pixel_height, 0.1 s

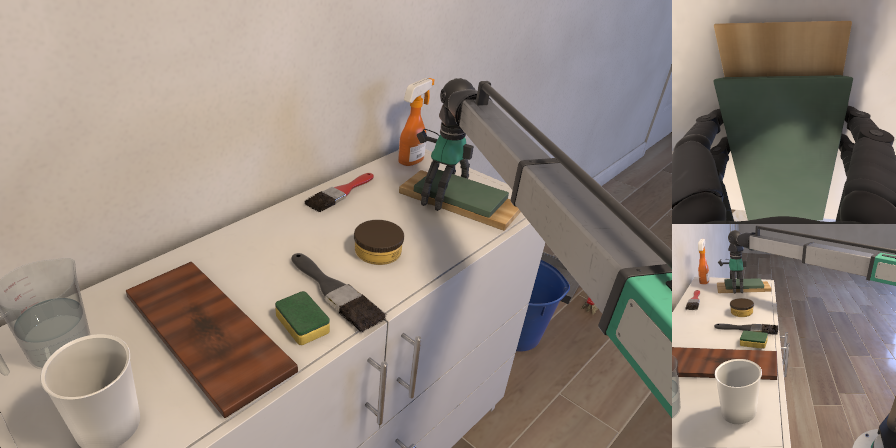R 274 690 1170, 0 100 0, 59 0 81, 126, tips 18 -71 146, 18 71 147, -18 70 147, -18 -71 147. Camera 708, 0 56 83, 100 0 0

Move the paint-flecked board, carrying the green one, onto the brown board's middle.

R444189018500500500490t500509500i500493500m500493500r500507500
